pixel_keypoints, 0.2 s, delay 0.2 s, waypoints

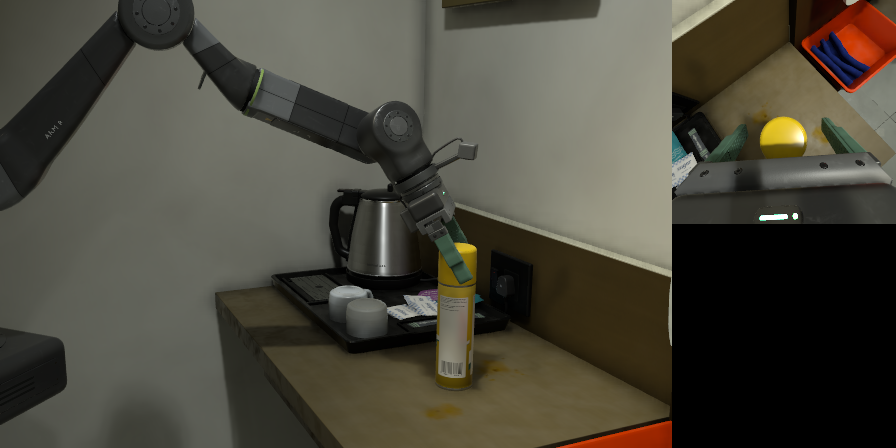R 189 58 1096, 50 86 7, -21 20 -96, 106. Camera 476, 0 -98 -21

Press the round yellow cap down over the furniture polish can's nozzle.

R567392495610486497604512492
